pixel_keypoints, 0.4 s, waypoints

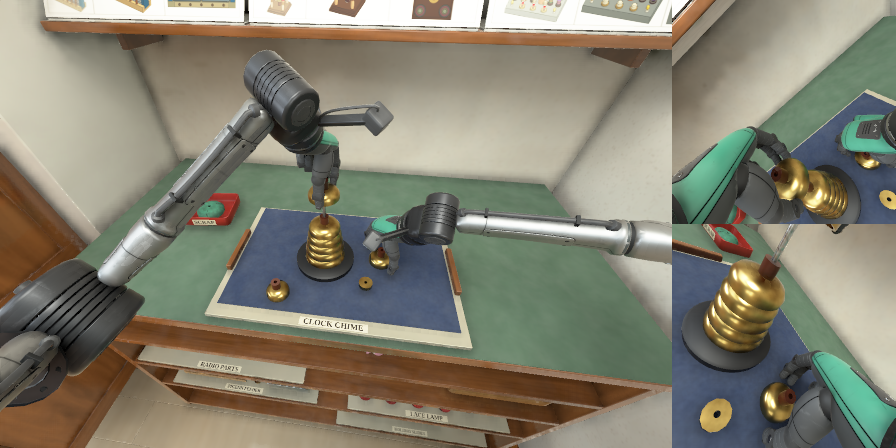R 102 73 597, 0 73 68, -38 -63 67, 66, tips 15 5 124, 24 86 125, 6 85 125, -10 40 66, -21 39 59. L -20 -62 479, 0 73 68, -21 67 -71, 51, tips 14 -11 124, 24 -76 126, 6 -77 125, -10 -43 56, -22 -41 51. Base. Camera 483, 1 -74 -68

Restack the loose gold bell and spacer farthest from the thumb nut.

R551491511551563523538536494t500513501i500486501m500487501r500500500l500500500 L480376555485479556491454528t503468494i498519496m500511497r500501500l500500500 B500500500
